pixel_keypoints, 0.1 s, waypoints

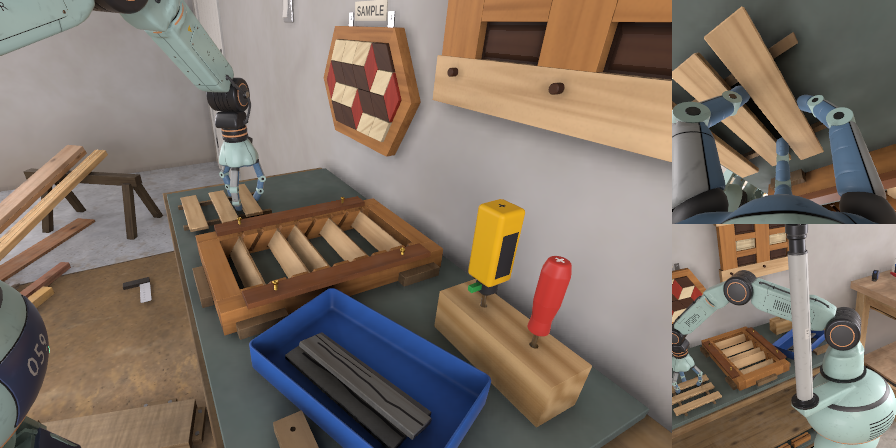R -233 -72 977, 3 87 49, 83 25 -50, 69, tips 0 -51 146, 22 13 151, -45 24 146. Base. Camera 1207, 0 -88 -47

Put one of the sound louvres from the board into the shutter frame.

R400367480397433478418441484t500501500i492496497m502502500 B499500500
